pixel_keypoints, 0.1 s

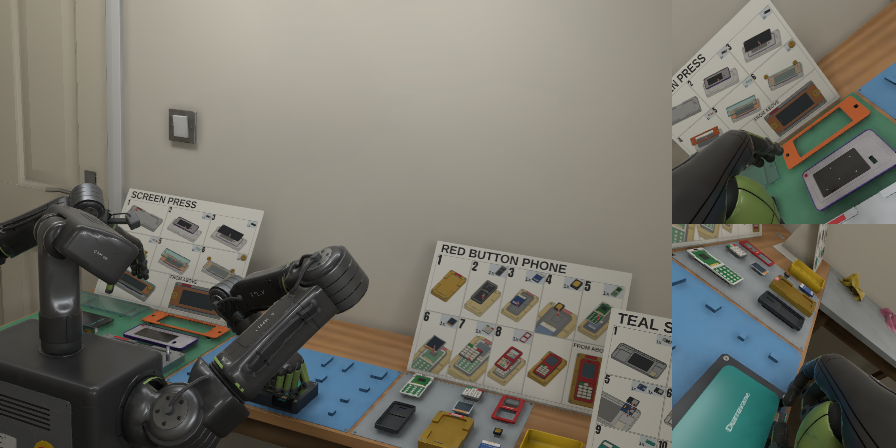R -100 332 1501, -2 96 29, 91 13 -39, 9, tips 17 30 107, 18 63 108, 7 44 63, -10 42 56, -22 42 51. L -465 127 1737, -6 97 24, -41 20 -89, 96, tips 15 12 123, 21 -106 124, 4 -106 125, -13 -107 122, -28 -104 102. Base. Camera 726, 6 -97 -25

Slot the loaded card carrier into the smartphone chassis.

R449660499443743497453748498t501501500i500501500m500498507r500498506l500499504 L292506500275594500308573500 B500500500
